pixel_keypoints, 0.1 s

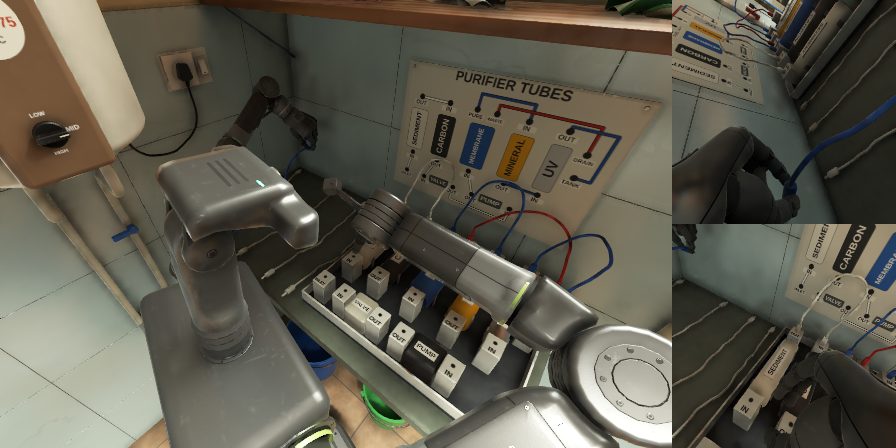R 59 42 668, -29 59 76, 56 -54 63, 30, tips 15 24 124, 23 69 126, 6 69 125, -10 41 66, -21 39 60. L -91 -266 1038, 22 48 85, -85 -34 41, 2, tips 15 -34 123, 16 -58 124, 7 -45 63, -10 -43 56, -22 -42 51. Base. Camera 1569, 0 -76 -65

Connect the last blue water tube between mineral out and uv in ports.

R547476500518537497532516503t500500500i500500500m500500500l500500500 L464327460469375454472376459t503474489i505525488m500500501r500500500l500500500 B500500500
